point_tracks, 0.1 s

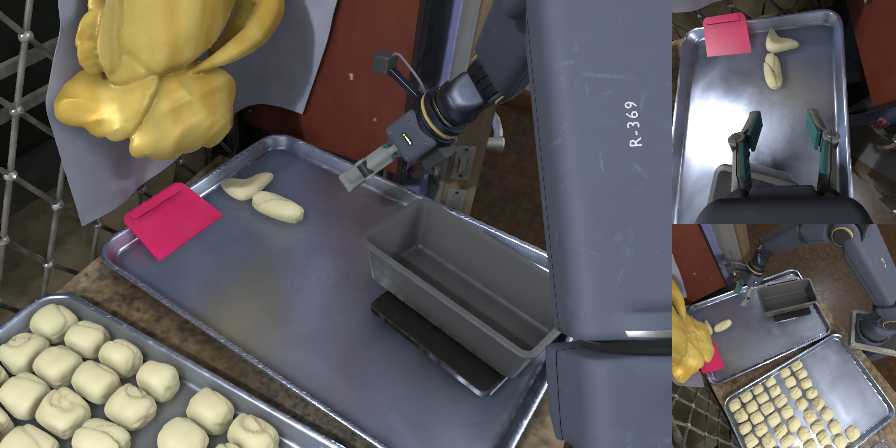R 38 -73 826, -60 40 69, 54 -43 72, 58. Camera 600, 5 -75 -66
0: (426.1, 123.9, 0.743)
1: (348.0, 180.1, 0.798)
2: (377.4, 158.8, 0.854)

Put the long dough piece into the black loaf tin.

0: (386.1, 131.5, 0.762)
1: (314.1, 187.8, 0.819)
2: (344.4, 162.2, 0.875)
